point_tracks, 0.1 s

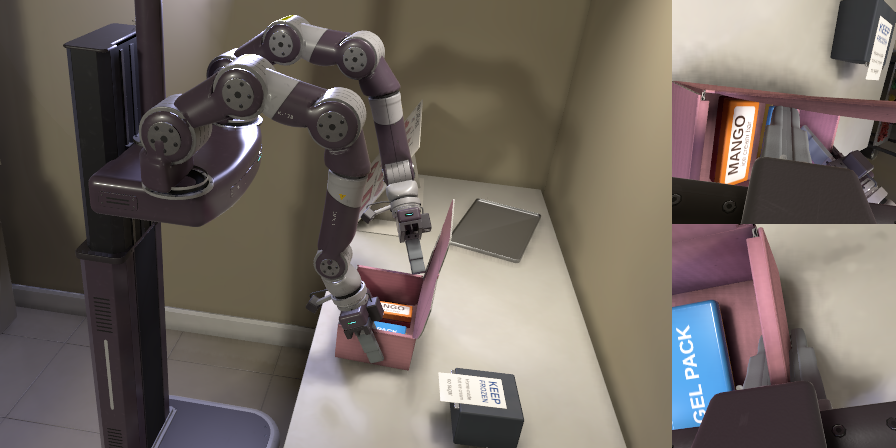R 80 256 1337, 38 86 35, -19 44 -88, 13. L 177 95 1448, 16 94 -29, -7 -28 -96, 0. Base. Camera 1667, 8 -88 -46
0: (352.8, 302.3, 1.295)
1: (376.2, 346.3, 1.351)
2: (374.0, 356.5, 1.322)
10: (406.2, 214.6, 1.482)
11: (417.1, 266.0, 1.438)
12: (416.7, 268.0, 1.457)
base: (0.000, 0.000, 0.000)

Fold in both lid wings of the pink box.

0: (352.5, 303.6, 1.296)
1: (375.6, 349.4, 1.347)
2: (374.4, 355.6, 1.330)
10: (410.0, 215.2, 1.482)
11: (421.4, 266.4, 1.437)
12: (420.9, 268.5, 1.457)
